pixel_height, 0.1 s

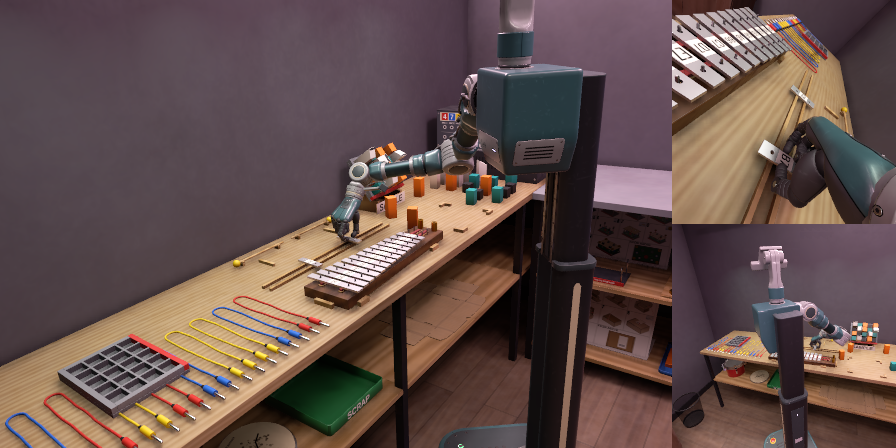R 2 651 1647, 0 100 0, -63 0 -78, 8, tips 18 30 107, 18 62 109, 7 43 68, -9 40 60, -21 40 55. Base. Camera 670, -2 34 94, 100 6 0

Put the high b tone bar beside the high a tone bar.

R352233041500500500492t500507497i501492496m500500498r500500498l500500498 B500500500
